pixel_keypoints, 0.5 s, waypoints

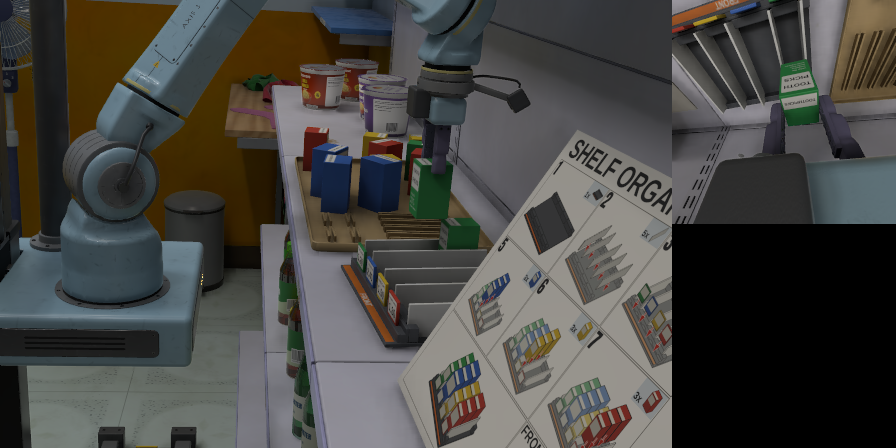R 128 -77 1060, -6 95 31, -20 -32 93, 34. Base. Camera 413, 6 -95 -31

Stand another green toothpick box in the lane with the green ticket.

R608295508604444510592428505 B500500500
